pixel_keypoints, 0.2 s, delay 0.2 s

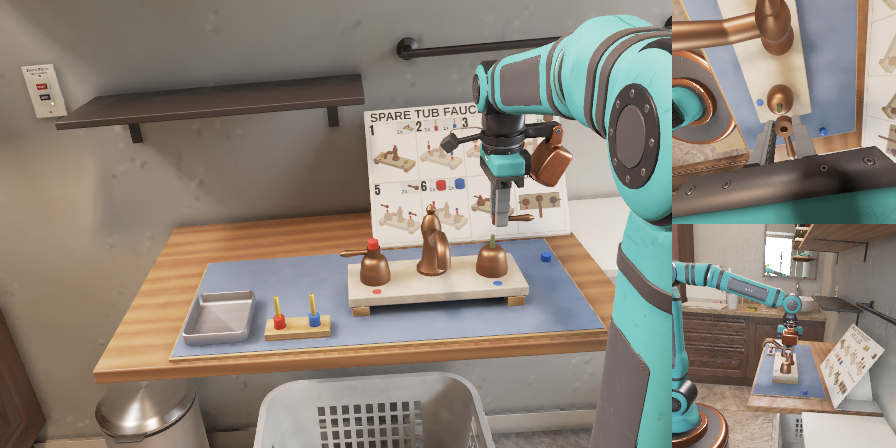R 283 -15 999, 9 90 44, 0 -44 90, 23. Camera 1364, -9 -90 -44

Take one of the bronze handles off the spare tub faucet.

R694430558692524566689517544
